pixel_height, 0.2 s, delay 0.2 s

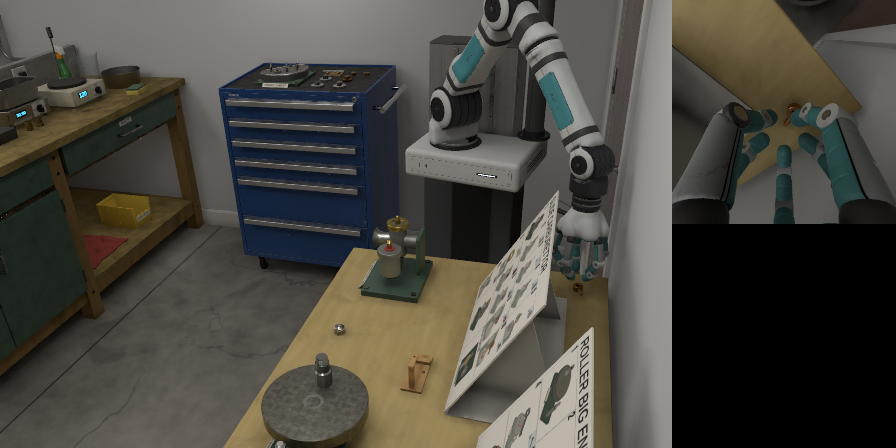R 487 772 1188, -4 100 -9, 87 -1 -50, 35, tips 0 -25 147, 24 -8 146, 15 21 147, -15 21 147, -24 -8 147. Base. Camera 831, -3 46 89, 100 7 0

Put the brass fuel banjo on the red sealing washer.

R579270053510485496501t500500500i500500500m500500500r500500500l500500500 B500500500
